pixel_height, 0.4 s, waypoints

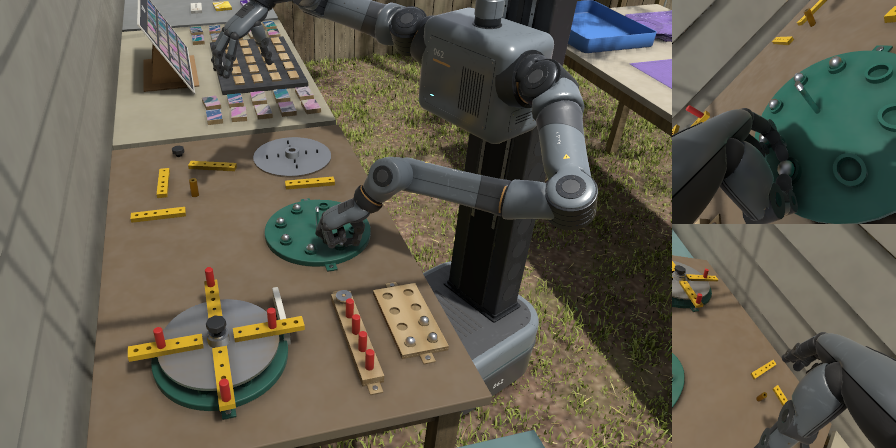R -205 532 1365, 0 100 0, -81 0 -59, 96, tips 17 -13 122, 29 106 123, 6 107 125, -18 107 121. L 7 851 1099, 1 100 -1, 100 -1 2, 7, tips 17 -29 107, 25 -61 109, 6 -45 64, -13 -42 57. Base. Camera 871, 0 58 81, 100 0 0

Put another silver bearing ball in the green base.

R246064339 L338245021500500500507t500504500i500494500m500500500r500501501 B500500500
